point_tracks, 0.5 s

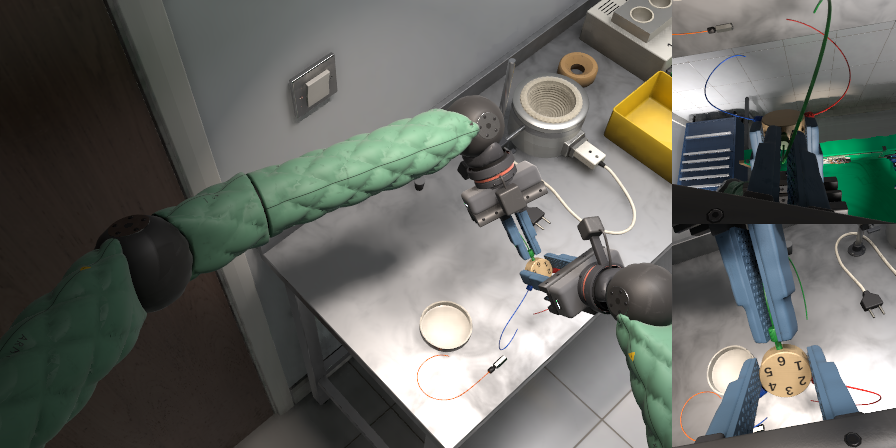R 310 68 1118, -37 -12 92, 82 -51 26, 39. L 291 37 1117, 45 85 27, 89 -46 -4, 7. Camera 1190, -6 -53 -85
0: (594.4, 283.3, 1.007)
1: (525.0, 278.5, 1.110)
2: (554.0, 257.9, 1.125)
10: (496.1, 178.5, 1.085)
11: (535.5, 243.2, 1.116)
12: (519.2, 251.5, 1.117)

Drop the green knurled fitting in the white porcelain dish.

0: (594.2, 283.2, 1.007)
1: (527.5, 276.5, 1.112)
2: (552.0, 259.3, 1.125)
10: (496.3, 178.2, 1.084)
11: (528.0, 244.3, 1.124)
12: (526.7, 250.4, 1.107)
